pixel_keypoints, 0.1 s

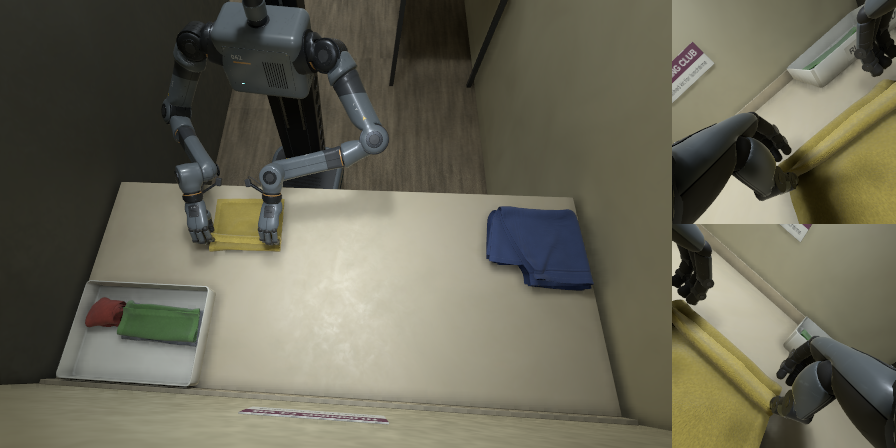R -441 35 1237, 6 56 83, 8 82 -56, 26, tips 17 26 124, 25 68 124, 6 68 124, -14 68 121. L -231 37 1231, 2 56 83, 12 -83 55, 26, tips 17 -26 124, 25 -68 124, 6 -68 124, -15 -69 121. Base. Camera 1196, -4 -39 -92

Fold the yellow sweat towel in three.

R361489488375506491374520499t500500500i500500500m500500500r500500500 L425490488434505493431523497t500500500i500500500m500500500r500500500 B500500500
